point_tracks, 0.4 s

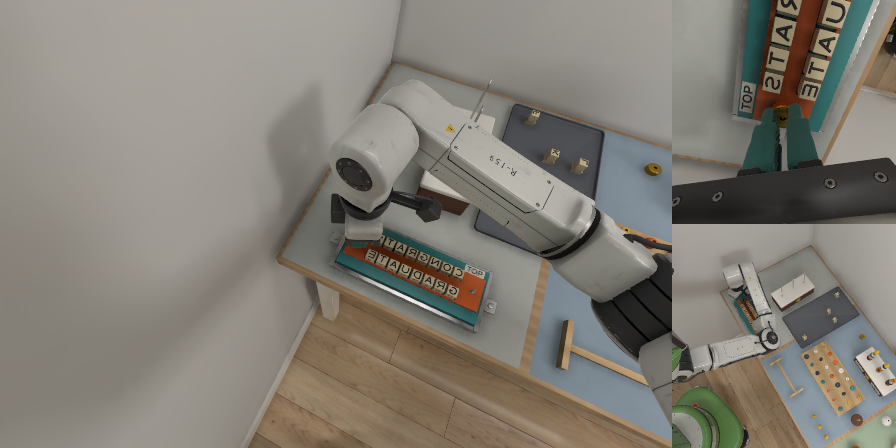R 39 21 542, 0 43 90, -4 90 -43, 12. Base. Head 11 64. Camera 1351, 0 -43 -90
0: (363.3, 200.3, 0.434)
1: (357.9, 226.7, 0.549)
2: (357.8, 243.9, 0.535)
base: (0.000, 0.000, 0.000)
head: (0.190, 1.122)

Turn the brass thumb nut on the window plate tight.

0: (364.8, 199.4, 0.434)
1: (358.1, 226.0, 0.550)
2: (359.9, 243.2, 0.535)
head: (0.193, 1.120)
